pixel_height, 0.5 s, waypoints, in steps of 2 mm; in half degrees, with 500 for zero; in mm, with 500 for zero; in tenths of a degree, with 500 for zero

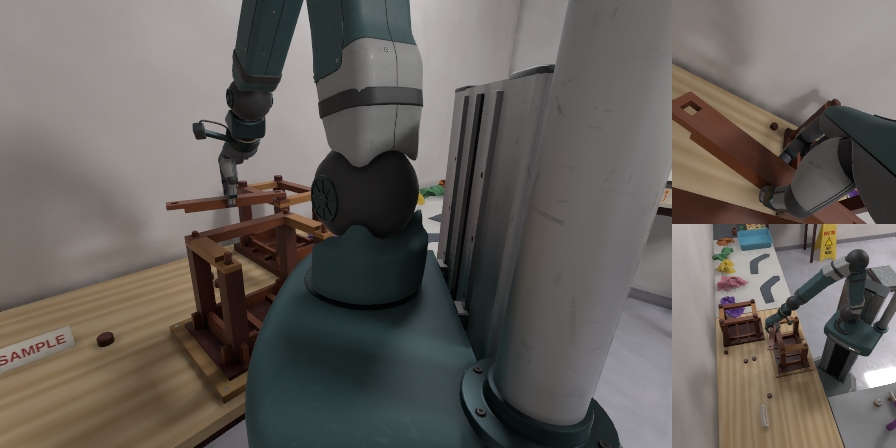R -236 184 699, -9 99 -5, -45 0 89, 15, tips 15 26 124, 16 68 125, 7 44 63. Base. Camera 1267, 0 33 94, 100 0 0

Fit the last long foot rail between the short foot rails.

R228198541500500500485t501513497i502487497m500500500 B478499535
